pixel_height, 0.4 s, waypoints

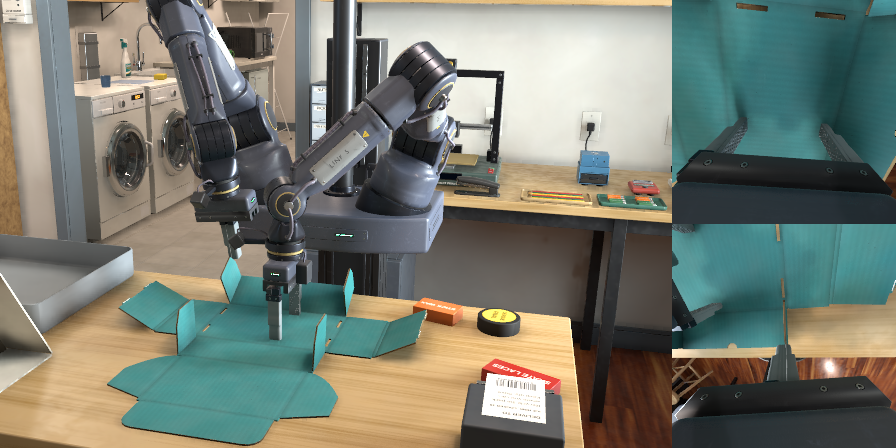R -190 452 1370, 13 98 13, -96 10 24, 0. L -82 534 1231, 0 100 0, 24 0 97, 103. Base. Camera 549, 0 28 96, 100 -1 0

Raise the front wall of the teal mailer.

R224263089493501502500 L285323007500500500501 B501500500
